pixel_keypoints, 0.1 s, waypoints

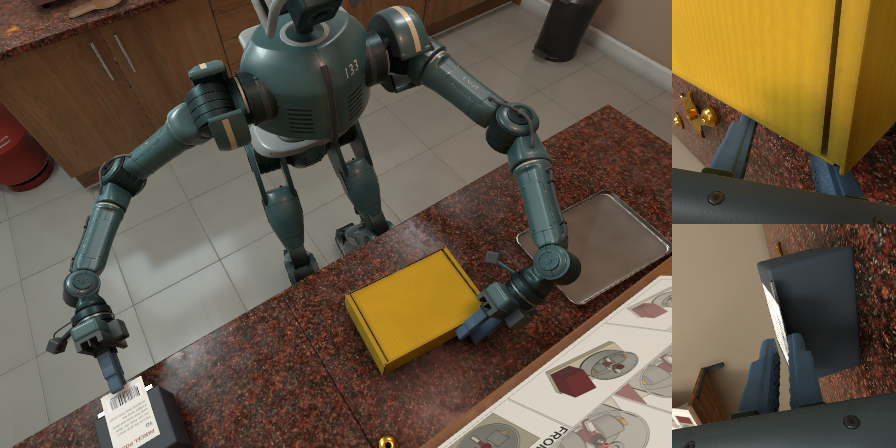R -400 296 746, 51 80 -31, -7 39 92, 9. L 263 216 798, -59 69 41, 75 30 59, 40. Base. Camera 849, -5 -55 -84

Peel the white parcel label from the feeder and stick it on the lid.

R261653500281738505285738495 L679606499640665499623659499 B500499500
